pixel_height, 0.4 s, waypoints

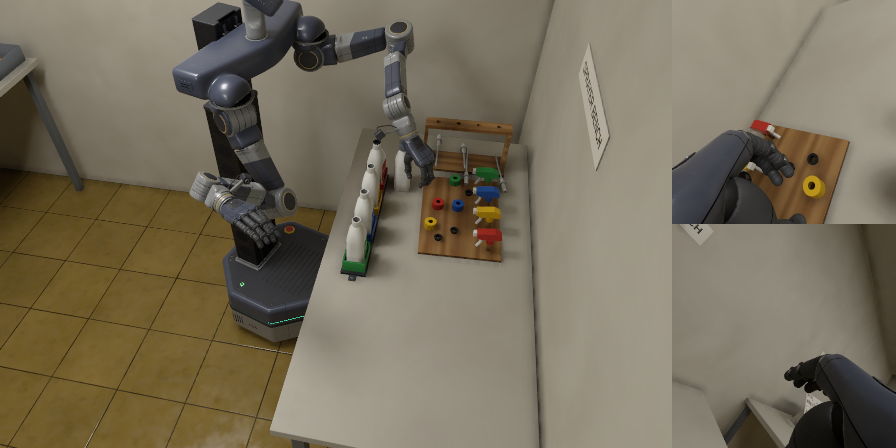R -201 1022 971, 54 65 -54, 46 -76 -46, 96, tips 15 -12 123, 21 106 124, 4 106 125, -13 107 122, -28 104 102. L 223 1143 1335, 0 100 0, -67 0 74, 37, tips 15 -21 124, 23 -73 125, 6 -72 125, -10 -40 66, -21 -39 59. Base. Camera 1331, -2 71 71, 100 3 0

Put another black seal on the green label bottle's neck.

R266239308t500500500r500500500 L431200146500449499501t500500500i500500500m500500500r500500500l500500499 B500500500
